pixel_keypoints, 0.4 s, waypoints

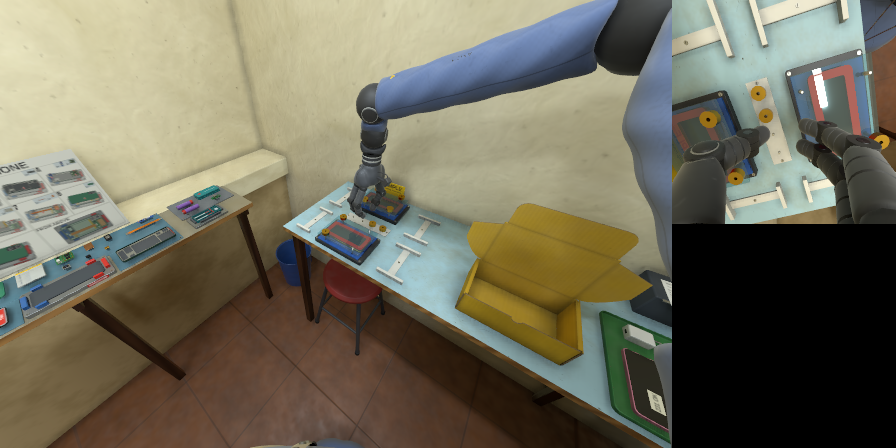R 111 -55 811, 1 77 64, -84 35 -41, 35, tips 0 -30 177, 15 28 178, -15 28 178. Base. Camera 581, 0 -76 -64

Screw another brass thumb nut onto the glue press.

R540443548541477553532489535t500499500i500499500m500500500 B500500500
